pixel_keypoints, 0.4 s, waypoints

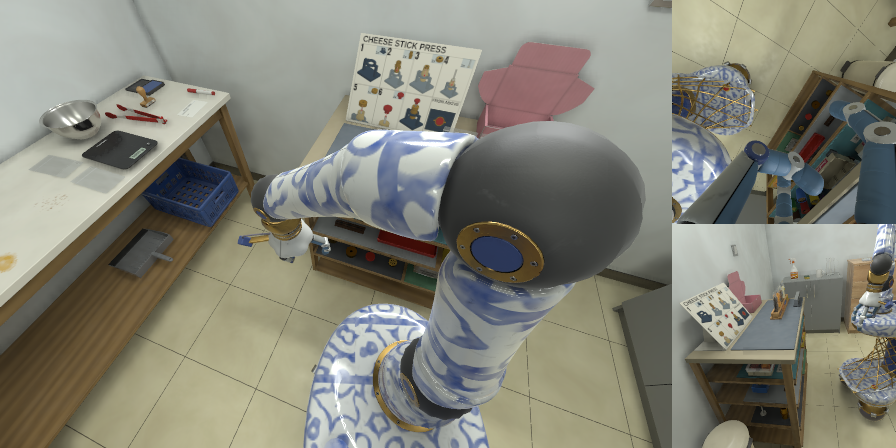R -94 74 631, 0 45 89, 35 -83 42, 90, tips 0 27 98, 55 32 146, -59 34 146. Base. Camera 1437, 0 -58 -82

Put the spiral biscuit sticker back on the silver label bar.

R449514701448572664471522659t500499499i499499500m500500500 B500500500
